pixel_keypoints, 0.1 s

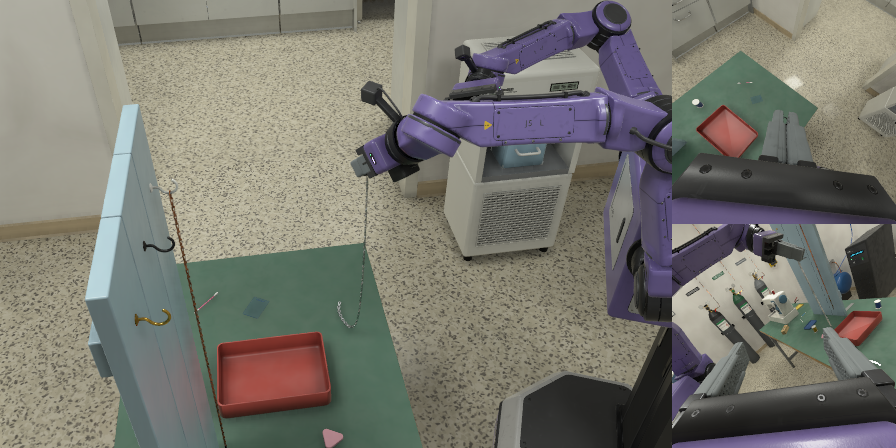R 255 -203 1291, -37 65 -66, -86 4 51, 94. L 44 -95 1060, -44 18 88, 78 -41 47, 5. Base. Camera 1056, -1 -77 -64

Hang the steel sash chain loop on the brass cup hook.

R643282487 L565357482531387483521395485
